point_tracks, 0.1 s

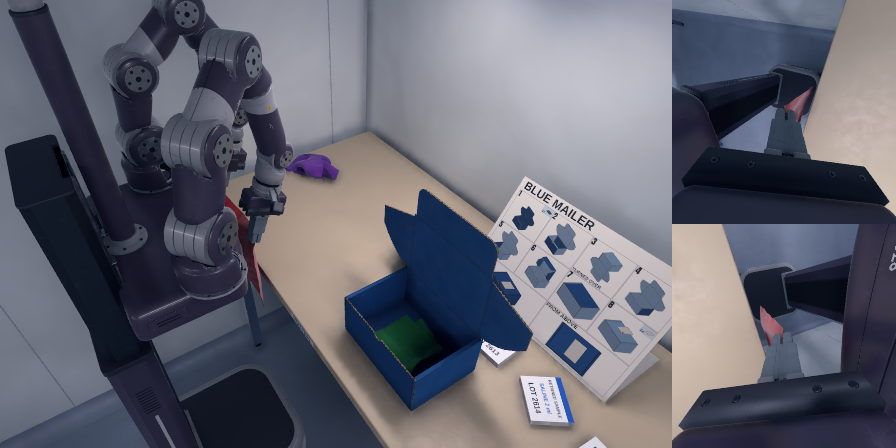R -196 29 1172, -28 84 47, -80 7 -59, 2. L -315 -93 1316, -28 83 47, 80 -7 60, 2. Base. Camera 951, -3 -75 -66
0: (264.1, 191.8, 1.116)
1: (257.6, 234.6, 1.179)
2: (249.4, 235.4, 1.166)
10: (226.3, 148.4, 1.259)
11: (222.2, 188.6, 1.322)
12: (214.6, 188.8, 1.309)
base: (0.000, 0.000, 0.000)

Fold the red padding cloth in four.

0: (268.8, 202.8, 1.142)
1: (261.0, 244.3, 1.203)
2: (253.6, 244.9, 1.191)
10: (232.3, 158.9, 1.287)
11: (226.4, 197.9, 1.347)
12: (219.6, 197.9, 1.335)
